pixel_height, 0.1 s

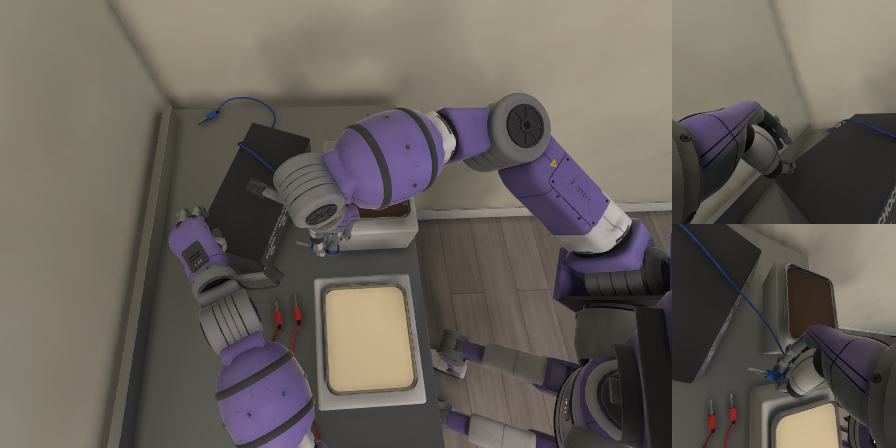R -4 597 197, -11 90 -43, 51 42 75, 6, tips 13 36 124, 25 56 126, 6 57 125, -10 43 56. L -216 602 238, -16 80 58, 62 54 -57, 24, tips 15 -27 125, 24 -66 125, 6 -66 125, -10 -40 67. Base. Camera 749, 3 93 38, 100 -3 0

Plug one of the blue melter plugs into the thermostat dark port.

R307240154498500493494t504522491i496487495m499490495r500500500 L208225147t500500500i500500500m500500500r500500500 B500500500
